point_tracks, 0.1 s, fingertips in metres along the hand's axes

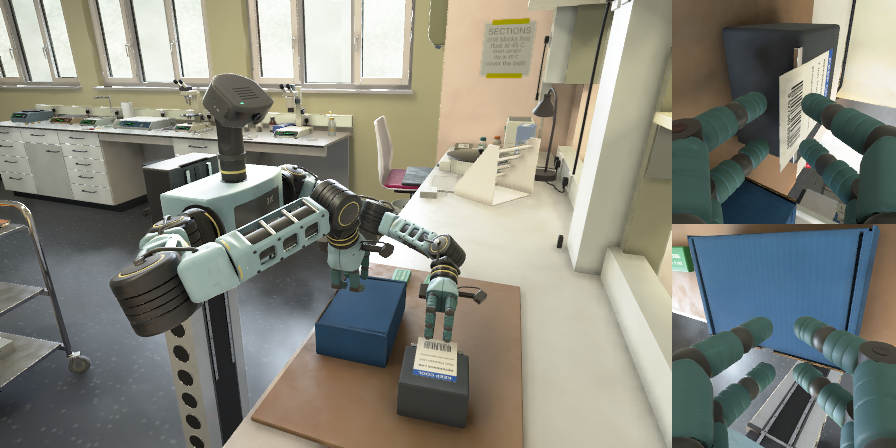R 37 114 857, 17 66 73, -28 74 -61, 13, tips 19 -15 131, 19 14 131, -19 14 131, -19 -14 131. L 205 232 837, -25 75 -62, -15 -66 -74, 22, tips 18 19 131, 19 -19 131, -19 -19 131, -19 19 131. Base. Camera 608, -1 -93 -36
0: (344.0, 241.4, 0.770)
1: (354.9, 271.6, 0.867)
2: (350.9, 284.7, 0.848)
3 thumb: (0.019, -0.015, 0.131)
4 index: (0.019, 0.014, 0.131)
5 middle: (-0.019, 0.014, 0.131)
6 ring: (-0.019, -0.014, 0.131)
10: (441.9, 287.7, 0.911)
11: (436.9, 333.2, 0.821)
12: (436.2, 342.6, 0.852)
13 thumb: (0.018, 0.019, 0.131)
14 index: (0.019, -0.019, 0.131)
15 middle: (-0.019, -0.019, 0.131)
16 ring: (-0.019, 0.019, 0.131)
base: (0.000, 0.000, 0.000)

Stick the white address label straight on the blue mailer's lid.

0: (344.0, 241.3, 0.770)
1: (355.0, 271.5, 0.868)
2: (350.9, 284.7, 0.848)
4 index: (0.019, 0.015, 0.131)
5 middle: (-0.019, 0.015, 0.131)
6 ring: (-0.019, -0.015, 0.131)
10: (441.8, 288.0, 0.909)
11: (436.9, 333.7, 0.820)
12: (436.2, 342.8, 0.850)
13 thumb: (0.018, 0.017, 0.131)
14 index: (0.019, -0.017, 0.131)
15 middle: (-0.019, -0.017, 0.131)
16 ring: (-0.019, 0.017, 0.131)
